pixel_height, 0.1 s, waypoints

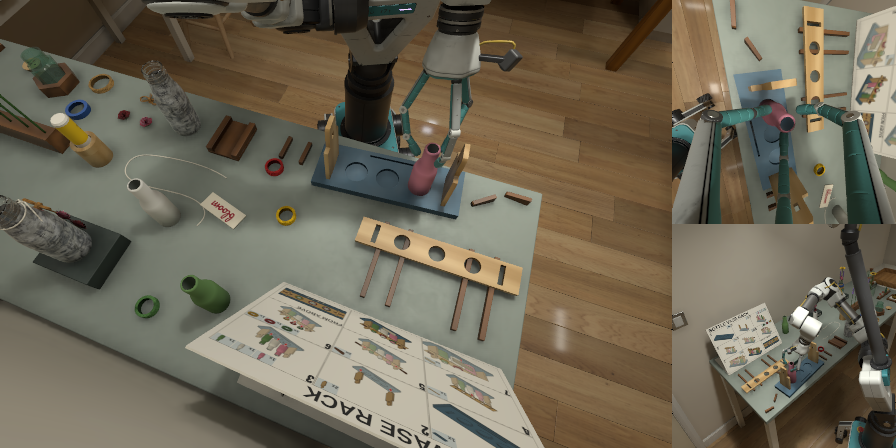R 166 520 376, 1 93 -37, -81 -22 -55, 43, tips 0 -28 199, 24 14 199, -25 14 200. Base. Camera 656, -2 91 41, 100 2 0

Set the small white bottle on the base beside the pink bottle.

R433140159500500500501t500500500i500500500m500500499 B500500500
